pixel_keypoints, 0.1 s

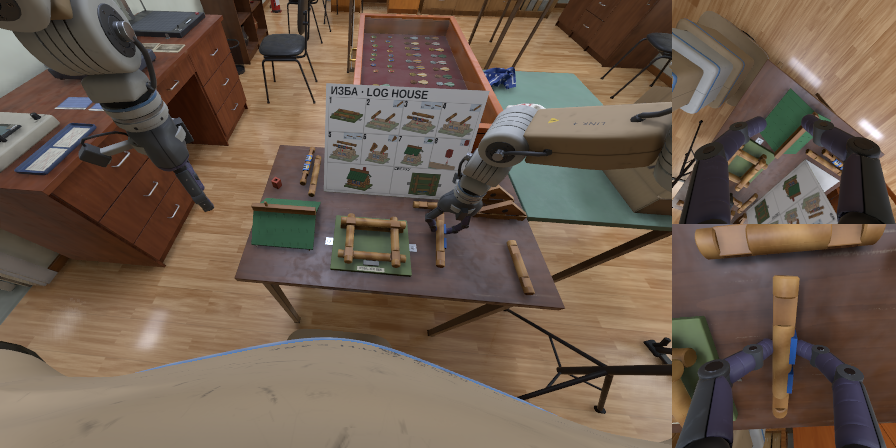R 292 14 639, 0 54 84, 98 17 -11, 18, tips 0 -17 146, 0 17 146. L -242 -53 417, 0 54 84, -58 -68 45, 36, tips 0 26 146, 0 -26 146. Base. Head 5 57. Camera 576, 0 -54 -84

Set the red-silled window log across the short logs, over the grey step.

R622456438596499446605504444t500519491i500473486 L324370499362442496371468502t500500500i500500500
